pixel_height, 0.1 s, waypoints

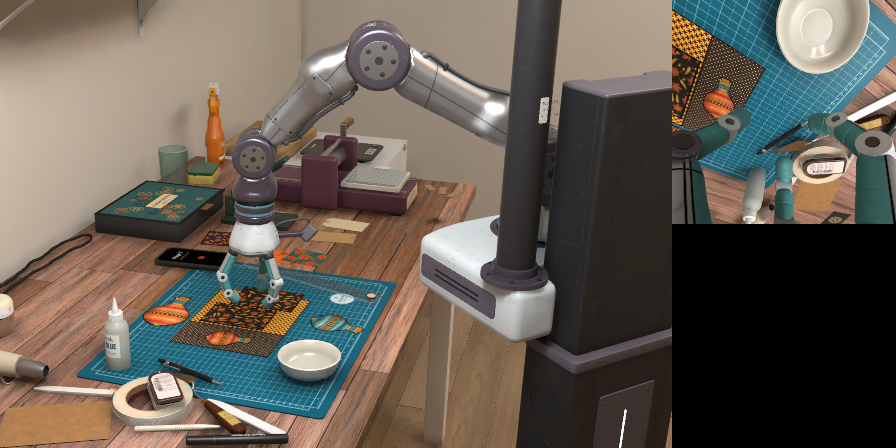R -114 611 1310, -1 100 0, -23 0 -97, 49, tips 0 -36 123, 25 14 122, -25 14 122. Camera 743, 1 35 94, 100 -2 0

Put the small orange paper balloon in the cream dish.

R249296122501490501493t500508499i496497499m504497499
